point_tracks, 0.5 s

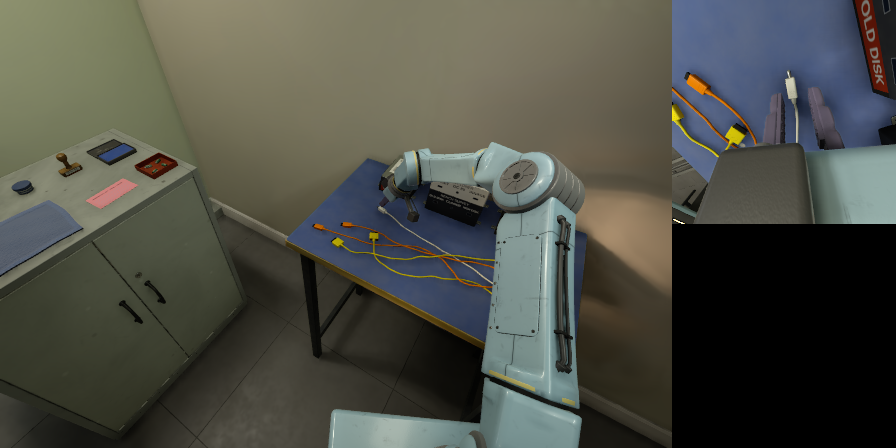R 146 -66 948, -30 39 87, 74 -48 47, 25. Base. Camera 679, 0 -70 -71
0: (402.8, 181.2, 0.844)
1: (378.4, 204.6, 0.937)
2: (388.2, 198.0, 0.958)
base: (0.000, 0.000, 0.000)

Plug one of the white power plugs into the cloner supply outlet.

0: (401.2, 185.1, 0.854)
1: (377.5, 207.6, 0.948)
2: (386.4, 201.4, 0.968)
